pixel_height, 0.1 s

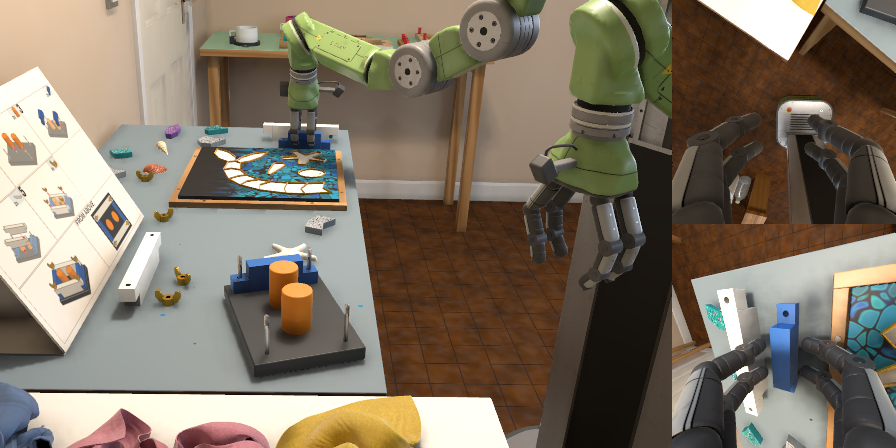R -58 463 1568, 1 94 34, -4 34 -94, 39, tips 18 -27 146, 18 27 146, -18 27 147, -18 -27 147. L 279 343 695, 0 100 0, -53 0 85, 51, tips 18 34 147, 18 -34 147, -18 -34 147, -18 34 147. Base. Camera 500, 1 40 91, 100 -3 0

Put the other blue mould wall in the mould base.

R303132037500500500488t500508500i500492500m500492500r500509500 L573260156500500500501t500500500i500500500m500500500r500500500 B500500500
